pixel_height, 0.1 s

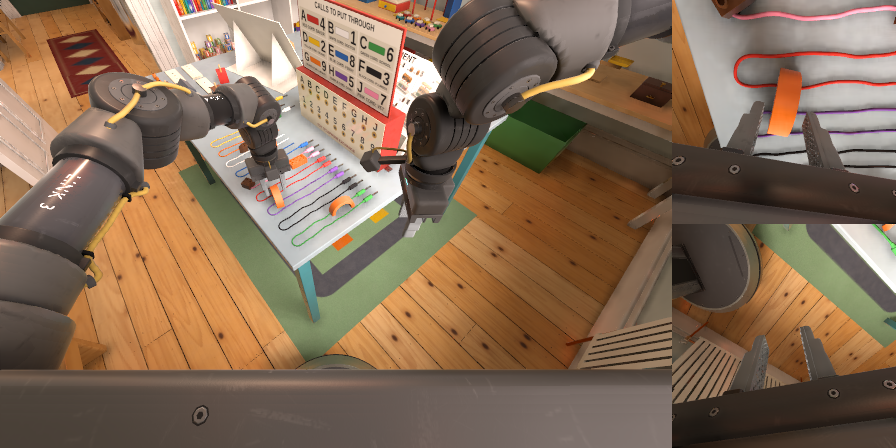R 134 390 278, 0 100 0, 0 0 100, 36. L -188 576 535, 0 100 0, 91 0 42, 43. Base. Head 0 55. Camera 623, 0 82 57, 100 0 0

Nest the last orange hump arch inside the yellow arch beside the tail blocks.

R406221233500500500507 L274188048500500500460 B500500500 E500500
